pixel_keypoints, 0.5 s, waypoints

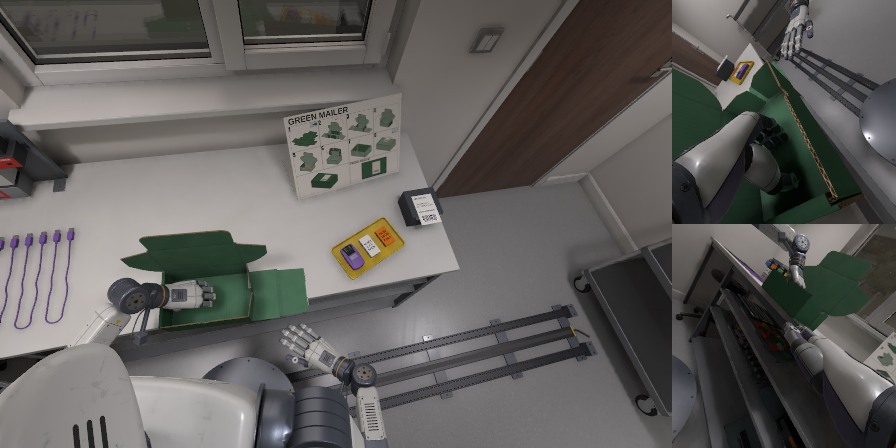R -103 403 1040, -51 13 85, -69 -65 -32, 30, tips 55 104 74, 27 143 97, 4 154 102, -18 145 97, -40 123 85. L -416 240 986, -13 33 93, -98 10 -17, 51, tips 15 -14 124, 21 -80 125, 4 -79 125, -12 -80 122, -27 -82 109. Base. Camera 1793, 12 -43 -89

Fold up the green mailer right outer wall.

R473683532461675529453663534t501500500i500500500m500499500r500500500l500500500 L350612510347622507375617509t501499501i500494501m500501500r500499500l500500499 B500500500
